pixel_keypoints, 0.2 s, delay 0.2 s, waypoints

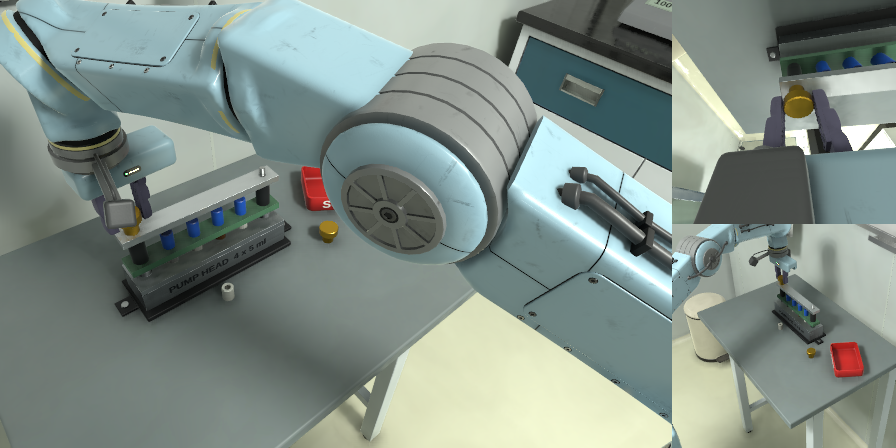R -247 -4 522, -8 72 69, 69 -46 56, 28. Camera 527, 8 -72 -69

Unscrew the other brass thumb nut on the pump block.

R261358498286515497294478500
